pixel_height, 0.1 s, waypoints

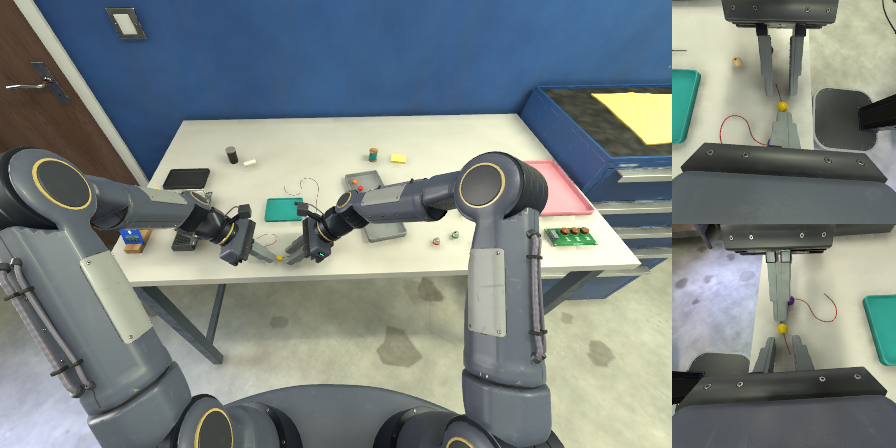R -117 636 430, -72 69 -8, -11 0 99, 24. L -171 634 423, 64 77 -1, 0 0 -100, 0. Camera 653, 0 76 64, 100 0 0

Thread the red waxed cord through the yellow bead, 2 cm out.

R290254015500500500500 L269256019500500500501
